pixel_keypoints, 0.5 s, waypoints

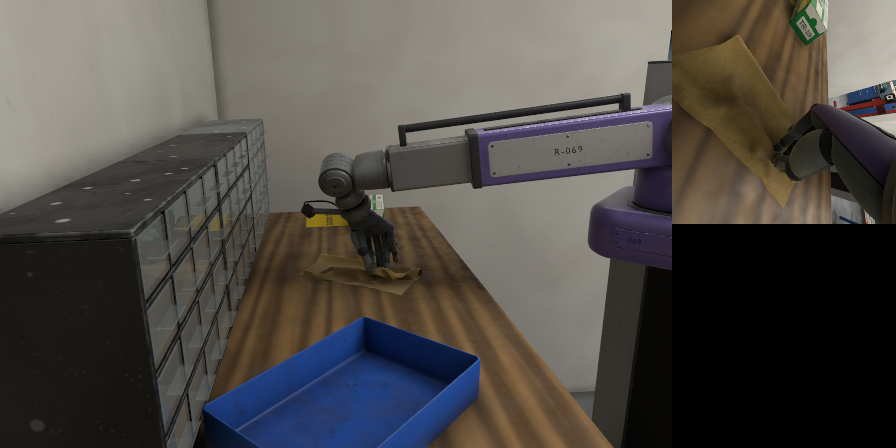R 80 95 1093, 22 98 0, 42 -9 90, 0, tips 15 39 122, 21 52 120, 4 49 124, -13 48 119, -28 75 108. Camera 423, -3 -96 -28

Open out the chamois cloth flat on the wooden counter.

R524474490536558497537556498t501510496i500496499m500496498r500500500l501500500
